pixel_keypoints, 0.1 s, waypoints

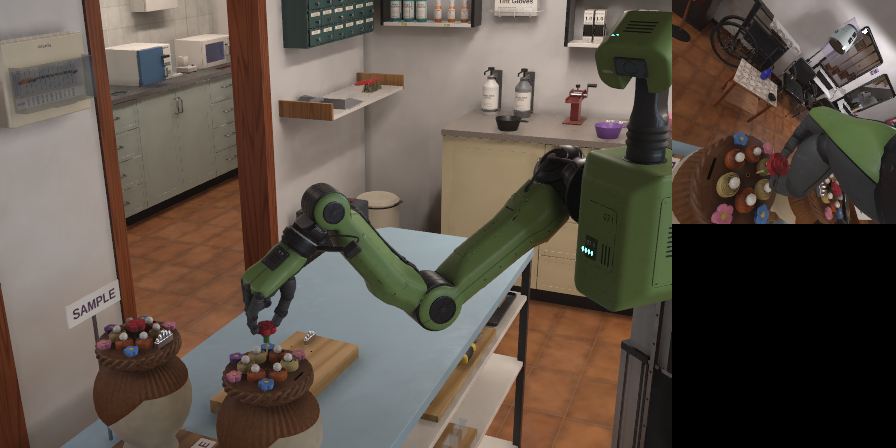R -119 167 1338, -17 85 49, -75 21 -62, 16, tips 16 24 124, 15 65 126, 7 45 62, -10 43 55. Base. Camera 1734, -3 -94 -33

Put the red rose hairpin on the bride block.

R438568501434654498424659505t501514497i502486496m500499501r500499500 B500500500
